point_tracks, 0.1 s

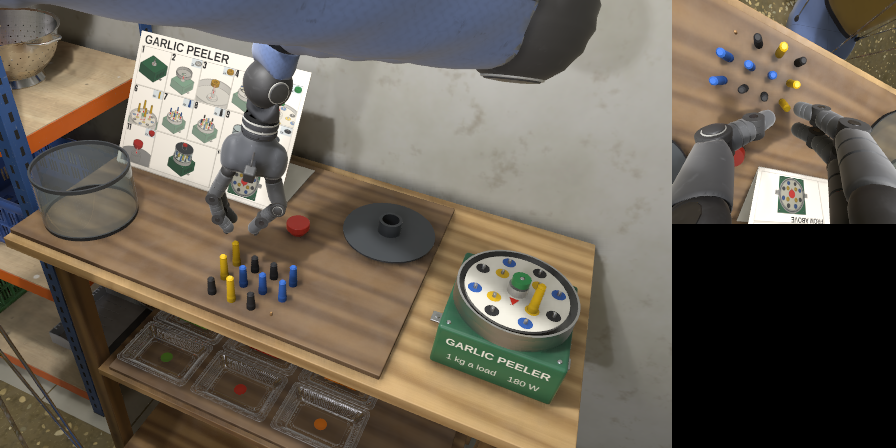R -168 -5 1004, -24 80 54, -97 -23 -8, 22, tips 0 -23 177, 15 22 178, -15 21 178. Camera 752, 7 -78 -63
0: (252.2, 162.6, 0.939)
1: (253.1, 222.7, 1.006)
2: (230.0, 217.2, 1.002)
3: (0.000, -0.023, 0.177)
4: (0.015, 0.022, 0.178)
5: (-0.015, 0.021, 0.178)

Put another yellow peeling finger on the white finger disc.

0: (245.2, 168.4, 0.953)
1: (246.6, 227.2, 1.020)
2: (223.6, 222.5, 1.015)
